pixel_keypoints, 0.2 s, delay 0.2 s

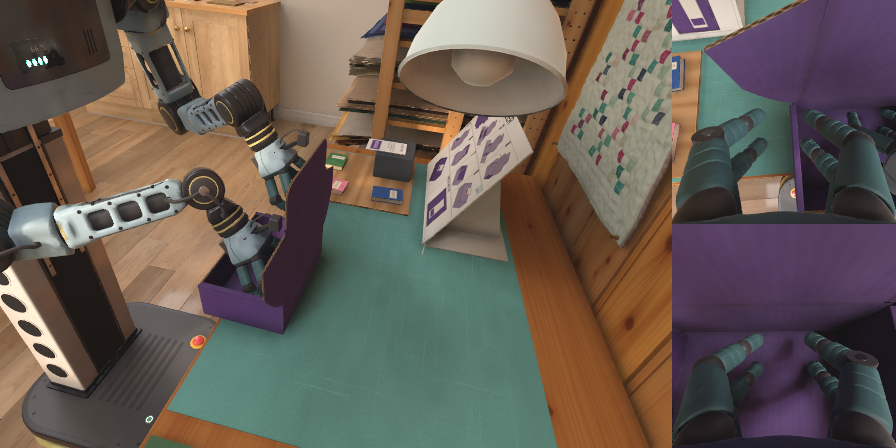R -104 109 704, 53 77 37, -26 56 -79, 42, tips 18 -29 131, 19 29 131, -19 35 133, -19 -32 132. L -67 -49 771, 49 78 39, -32 58 -75, 39, tips 18 28 131, 19 -27 131, -19 -27 131, -19 27 131. Base. Camera 1246, 7 -80 -59

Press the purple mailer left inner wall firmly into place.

R420504532466557527454592523t500499500i500502500m500496498r500500499 L437347539445438560470415544t500507500i500493500m500494500r500507500 B500500500
